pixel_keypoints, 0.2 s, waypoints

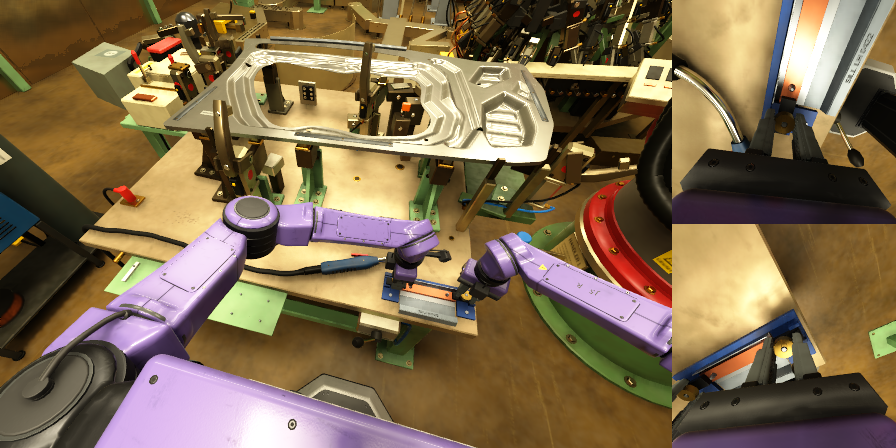R 350 189 691, 0 60 80, 84 43 -32, 25. L 171 156 718, 0 60 80, -18 78 -59, 27. Base. Head 14 53. Camera 705, 0 -60 -80

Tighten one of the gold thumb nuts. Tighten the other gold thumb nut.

R650575498626600495631610500 L569550499557584513563578485 B500500500
